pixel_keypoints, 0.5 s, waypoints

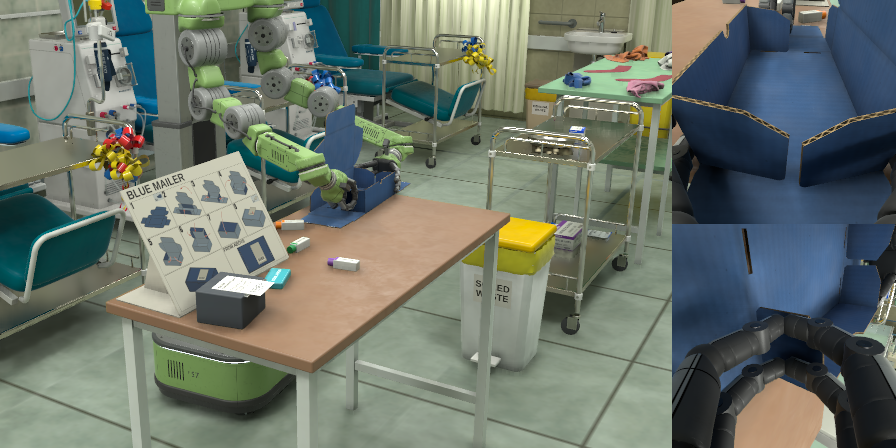R 37 -73 2558, 41 32 85, 29 -93 21, 0, tips 19 -5 146, 18 6 145, -18 6 144, -18 -6 145. L 121 -134 2763, -41 53 -75, -91 -13 40, 126, tips 18 91 134, 18 -78 143, -18 -75 144, -18 89 137. Base. Camera 794, 0 -95 -32

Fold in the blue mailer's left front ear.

R494439504509465504511456504t500503499i500498499m500498500r500502500 L550410500517434499557440501t501501500i500497499m500504502r500487506 B500500500
